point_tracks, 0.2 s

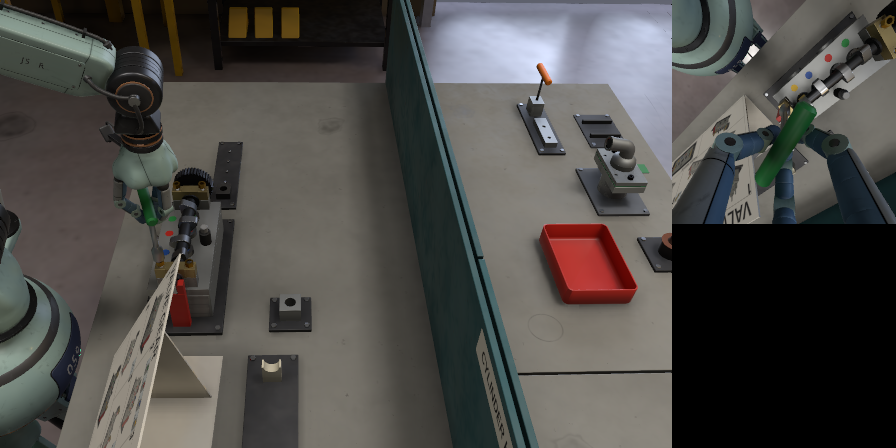R -301 -16 1060, -12 71 70, 93 -17 32, 4, tips 0 -12 147, 9 6 146, -6 4 146. Base. Camera 977, 3 -73 -68
0: (143.5, 156.0, 0.976)
1: (142.7, 214.5, 1.056)
2: (157.6, 212.1, 1.064)
3: (0.000, -0.012, 0.147)
4: (0.009, 0.006, 0.146)
5: (-0.006, 0.004, 0.146)
base: (0.000, 0.000, 0.000)

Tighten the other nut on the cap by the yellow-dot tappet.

0: (145.6, 153.3, 0.982)
1: (145.7, 215.3, 1.055)
2: (155.7, 209.8, 1.068)
3: (0.001, 0.003, 0.139)
4: (0.000, -0.007, 0.139)
5: (-0.001, 0.001, 0.144)
